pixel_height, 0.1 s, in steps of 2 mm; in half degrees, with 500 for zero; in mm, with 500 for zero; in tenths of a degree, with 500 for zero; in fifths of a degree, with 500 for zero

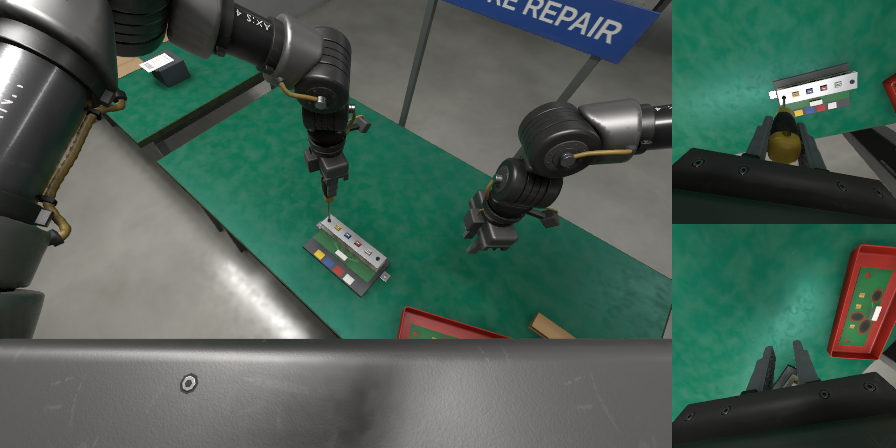R 299 564 280, 0 100 0, 0 0 -100, 26. L -17 518 402, 0 100 0, 36 0 -93, 32. Base. Head 0 60. Camera 1526, 0 87 50, 100 0 0

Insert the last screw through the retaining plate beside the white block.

R470241481 L327184504499556500468 B500500500
